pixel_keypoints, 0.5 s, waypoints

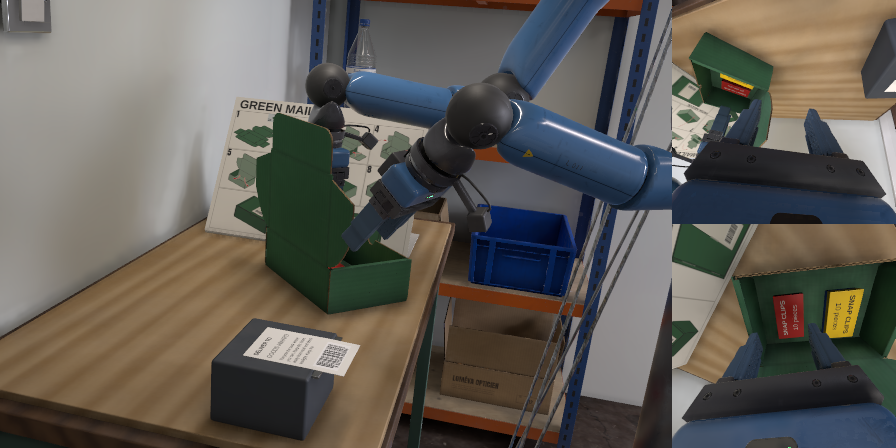R -31 -17 1169, -8 96 28, 58 27 -77, 65. L 46 11 892, -53 60 60, -63 20 -75, 61. Base. Camera 437, 7 -96 -28

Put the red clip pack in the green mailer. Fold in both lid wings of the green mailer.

R478347547455439530491450555 L577438486507509521557504499 B500500500
